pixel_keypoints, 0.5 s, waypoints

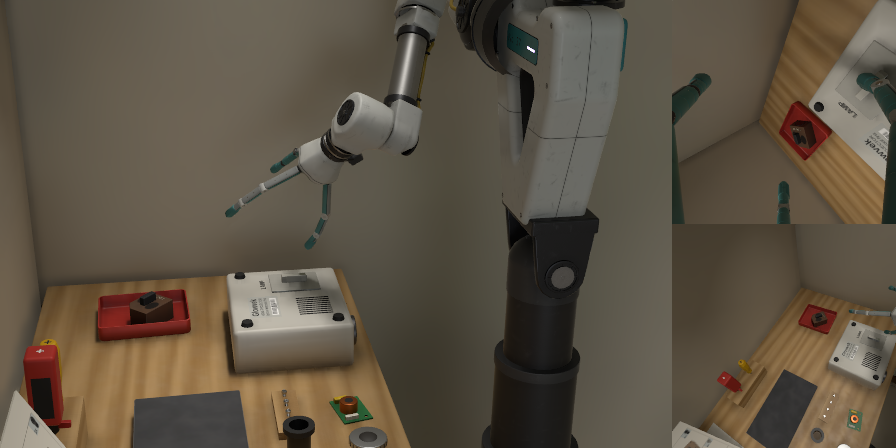R -119 -29 1866, -57 50 66, -1 79 -61, 175, tips 0 -96 199, 83 48 199, -84 48 199. Base. Camera 888, 0 -93 -37

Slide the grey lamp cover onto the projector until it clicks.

done
